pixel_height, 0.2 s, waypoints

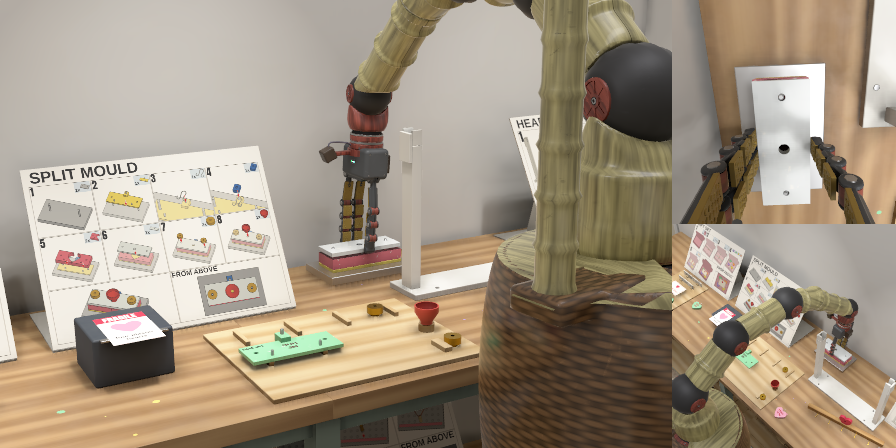R 41 535 1860, -7 100 -5, 47 -1 -88, 57. Camera 604, 0 26 96, 100 1 0

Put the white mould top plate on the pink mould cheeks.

R359238067500500500492
